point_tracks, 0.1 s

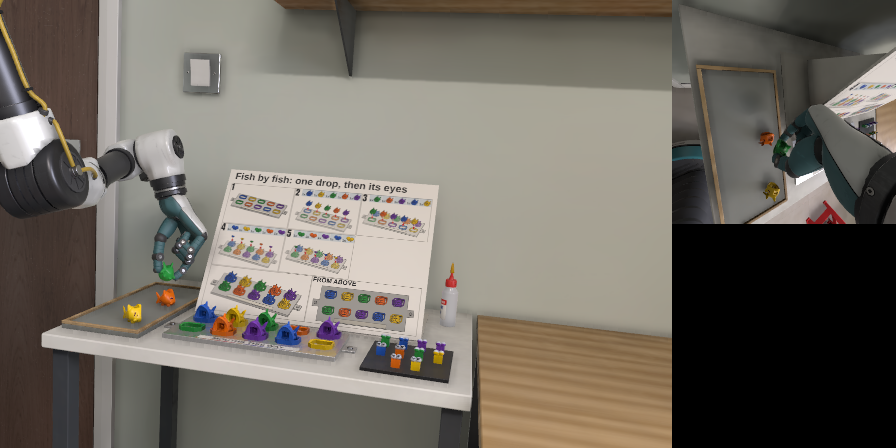R -313 86 1149, -31 91 -27, 75 41 51, 11, tips 15 29 124, 15 65 126, 6 45 63, -10 43 56, -22 42 51. Base. Camera 336, 6 -99 -13
0: (191.3, 210.7, 1.181)
1: (159.8, 265.8, 1.141)
2: (174.8, 272.0, 1.158)
3: (0.015, 0.029, 0.124)
4: (0.015, 0.065, 0.126)
5: (0.006, 0.045, 0.063)
6: (-0.010, 0.043, 0.056)
7: (-0.022, 0.042, 0.051)
base: (0.000, 0.000, 0.000)

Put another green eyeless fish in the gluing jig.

0: (189.8, 212.9, 1.177)
1: (162.1, 268.0, 1.125)
2: (170.4, 272.5, 1.139)
3: (0.016, 0.041, 0.121)
4: (0.017, 0.053, 0.122)
6: (-0.011, 0.043, 0.055)
7: (-0.021, 0.041, 0.051)
